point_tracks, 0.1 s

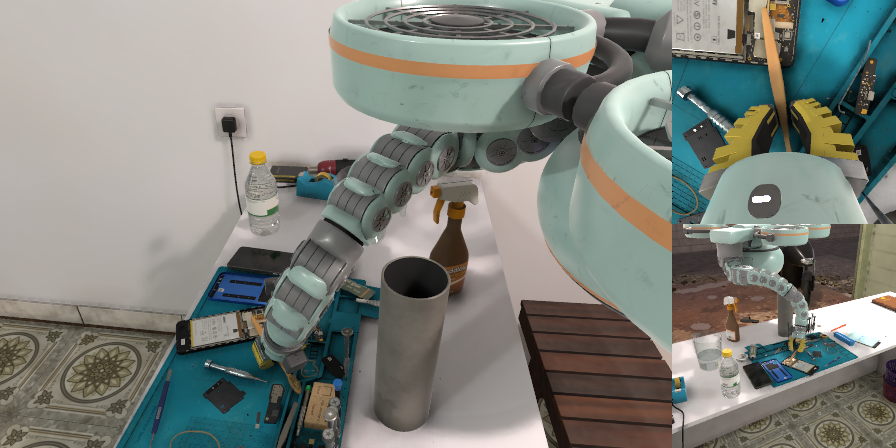R -104 227 836, -22 53 82, 87 -27 41, 17. Camera 673, -1 -83 -55
0: (285.4, 328.2, 0.738)
1: (266.3, 355.9, 0.829)
2: (285.6, 347.9, 0.844)

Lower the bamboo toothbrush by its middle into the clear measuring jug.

0: (285.0, 328.1, 0.738)
1: (265.2, 356.2, 0.828)
2: (286.0, 347.4, 0.844)
